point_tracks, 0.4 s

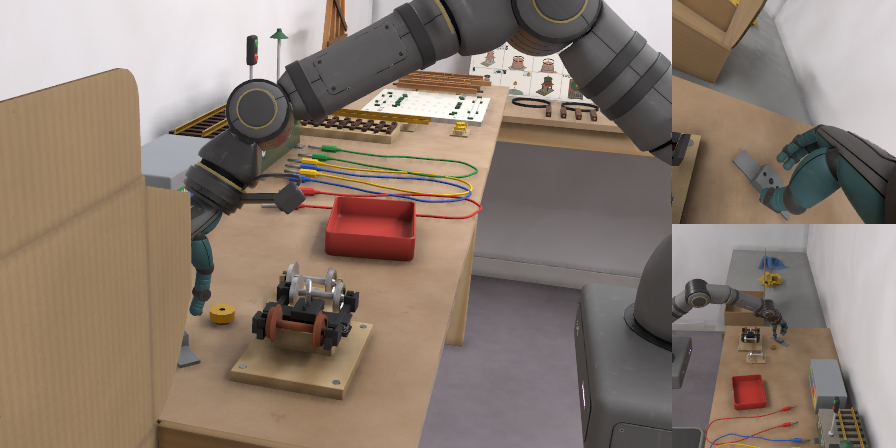R -164 88 814, -4 94 35, -82 17 -54, 34, tips 13 16 104, 17 63 105, 3 62 105. Base. Camera 404, 5 -94 -34
0: (169.2, 197.1, 0.772)
1: (197.5, 303.9, 0.828)
2: (147.5, 316.0, 0.799)
3: (0.013, 0.016, 0.104)
4: (0.017, 0.063, 0.105)
5: (0.003, 0.062, 0.105)
base: (0.000, 0.000, 0.000)

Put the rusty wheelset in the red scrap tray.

0: (236.8, 166.3, 0.717)
1: (261.1, 268.9, 0.793)
2: (229.5, 295.6, 0.750)
